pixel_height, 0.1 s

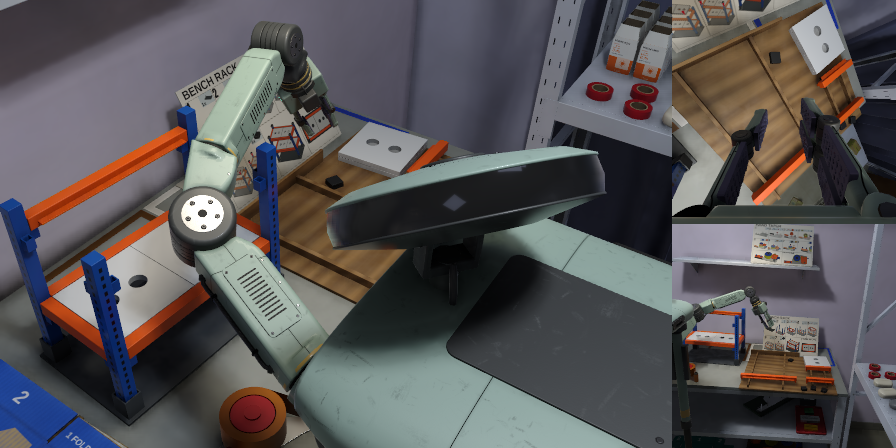R -20 752 1247, 27 86 43, 83 -44 35, 36. Base. Camera 1043, 1 63 78, 100 -2 0

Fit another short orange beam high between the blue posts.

R318120291500500500500 B476481500
